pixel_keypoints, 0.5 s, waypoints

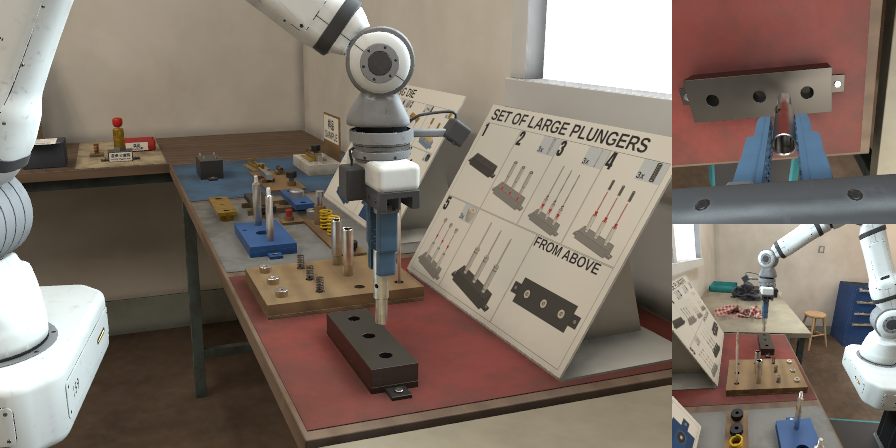R 52 42 856, 2 96 26, 29 25 -93, 17. Camera 392, -2 -97 -26

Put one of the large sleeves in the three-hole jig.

R547405469544560461551568478
